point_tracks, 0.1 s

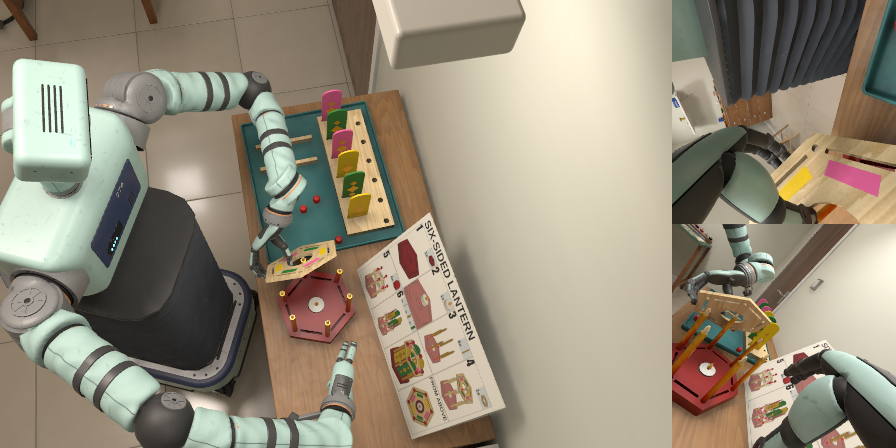R 11 295 1221, 3 7 100, 29 -96 6, 81, tips 13 -10 103, 18 89 104, 3 90 105. L -136 102 1368, 36 88 32, 93 -37 -5, 49, tips 13 -7 105, 21 -68 105, 6 -69 105. Base. Camera 1439, 2 -39 -92
0: (338.9, 378.9, 1.102)
1: (333.3, 392.0, 1.218)
2: (347.6, 344.1, 1.224)
3: (0.013, -0.010, 0.103)
4: (0.018, 0.089, 0.104)
5: (0.003, 0.090, 0.105)
10: (254.2, 221.5, 1.330)
11: (289.4, 262.2, 1.366)
12: (261.6, 273.2, 1.369)
13: (0.013, -0.007, 0.105)
14: (0.021, -0.068, 0.105)
15: (0.006, -0.069, 0.105)
base: (0.000, 0.000, 0.000)

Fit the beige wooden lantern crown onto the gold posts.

0: (338.9, 379.0, 1.101)
1: (333.2, 392.1, 1.218)
2: (347.5, 344.2, 1.224)
10: (253.9, 219.6, 1.299)
11: (286.0, 260.5, 1.348)
12: (263.8, 269.0, 1.350)
13: (0.012, -0.025, 0.103)
14: (0.019, -0.059, 0.104)
15: (0.005, -0.060, 0.103)
